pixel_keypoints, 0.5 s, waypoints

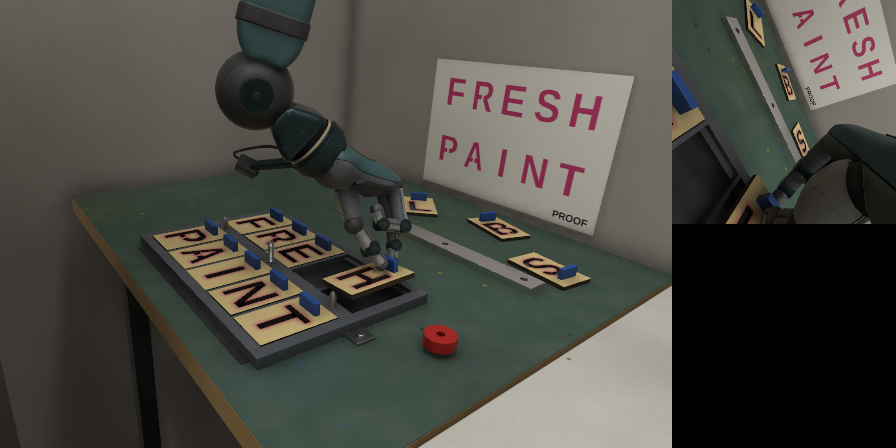R 59 37 569, 28 96 8, 79 -28 55, 0, tips 15 37 124, 16 54 125, 7 45 63. Base. Camera 285, 5 -93 -36

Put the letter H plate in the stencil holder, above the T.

R516409503542559500554550500t501508497i501493497m500500500 B500500500
